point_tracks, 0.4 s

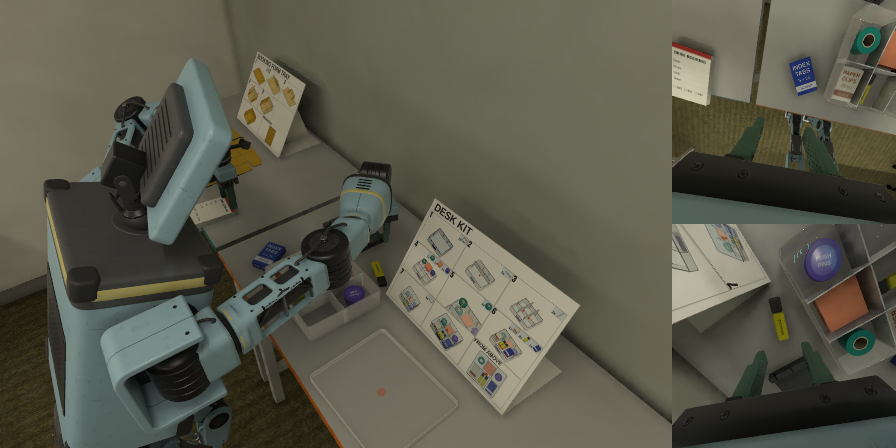R 107 42 1323, 5 76 65, -98 17 -13, 48. L -292 -68 1317, 6 77 64, 52 52 -67, 54. Base. Camera 1012, -6 -76 -65
0: (374.4, 203.7, 1.245)
1: (386.3, 236.1, 1.327)
2: (362.3, 240.5, 1.318)
10: (218.1, 160.5, 1.240)
11: (232.8, 204.6, 1.293)
12: (222.7, 191.5, 1.342)
base: (0.000, 0.000, 0.000)

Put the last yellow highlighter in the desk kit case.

0: (375.1, 213.7, 1.266)
1: (386.8, 245.0, 1.348)
2: (363.1, 249.4, 1.339)
10: (218.1, 160.5, 1.240)
11: (232.8, 204.6, 1.292)
12: (222.7, 191.5, 1.342)
